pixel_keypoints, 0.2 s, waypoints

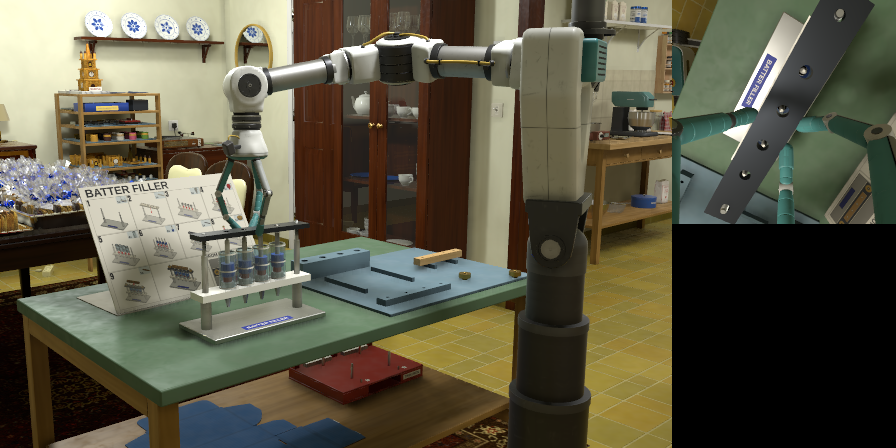R -181 9 1564, 0 99 15, -65 -11 75, 37, tips 0 -36 199, 15 11 198, -15 11 197. Base. Camera 507, 0 -98 -19

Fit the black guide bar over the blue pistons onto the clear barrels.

R411424501418511505407508498t500516497i499489498m501490498 B500500500
